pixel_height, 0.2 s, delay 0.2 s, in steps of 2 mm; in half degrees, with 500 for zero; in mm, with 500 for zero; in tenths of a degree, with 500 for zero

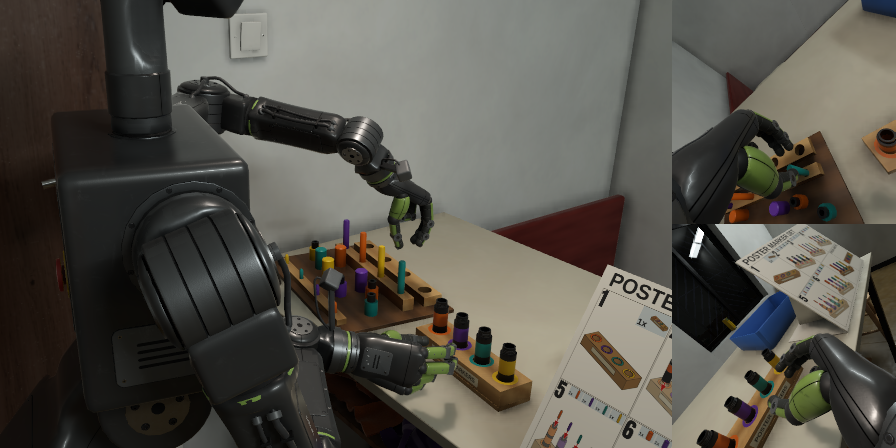R 158 556 939, 67 28 69, 72 -1 -70, 32, tips 15 23 124, 23 70 126, 6 71 125, -10 40 66, -21 39 60. L 141 491 1208, -1 100 2, -86 0 -52, 24, tips 15 -27 124, 23 -66 125, 6 -66 125, -10 -40 66, -22 -39 60. Base. Camera 1405, 1 36 93, 100 -2 0

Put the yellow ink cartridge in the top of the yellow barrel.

R434346425500500500501t500500500m500500500r500500500l500500500 L385230449499514499501t500500500i500500500m500500500r500500500l501500500 B500500500
